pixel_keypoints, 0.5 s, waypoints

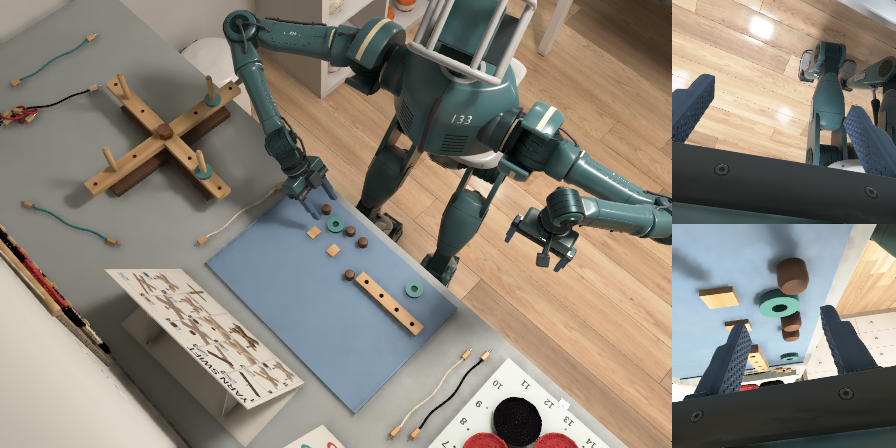R -30 -47 1709, 48 69 55, 59 -71 38, 60. L 432 60 1484, -3 44 90, -82 -52 23, 110. Base. Camera 2370, 3 -45 -89

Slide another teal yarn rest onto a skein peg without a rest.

R474437499489506498506471499 L712503500669516500722563500 B500500500
